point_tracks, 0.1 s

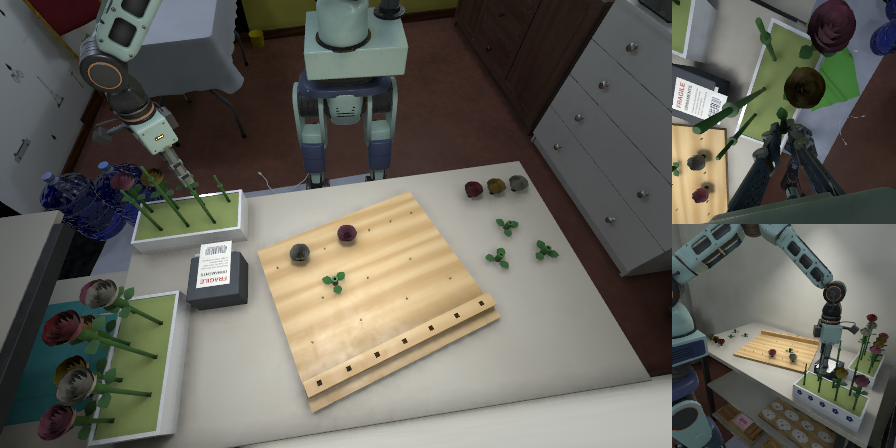R -370 -116 758, 5 53 85, -71 -58 40, 12. Base. Camera 1524, -5 -53 -85
0: (155.5, 137.4, 0.656)
1: (185.6, 178.5, 0.752)
2: (178.7, 171.5, 0.765)
base: (0.000, 0.000, 0.000)

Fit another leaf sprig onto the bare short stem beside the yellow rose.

0: (158.8, 141.3, 0.666)
1: (187.9, 181.4, 0.761)
2: (181.2, 174.6, 0.774)
